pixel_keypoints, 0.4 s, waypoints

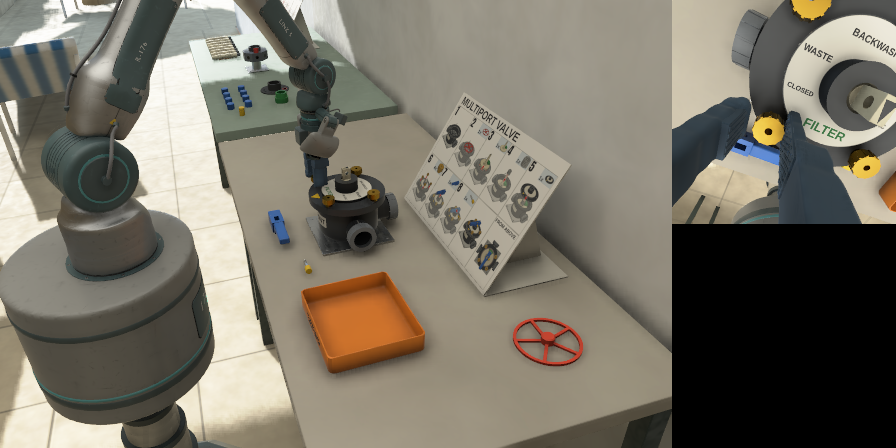R -38 -101 1343, 5 85 52, 40 46 -79, 32. Base. Camera 749, -5 -85 -53

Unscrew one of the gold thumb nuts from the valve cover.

R473359496482424497474439497 B500500500
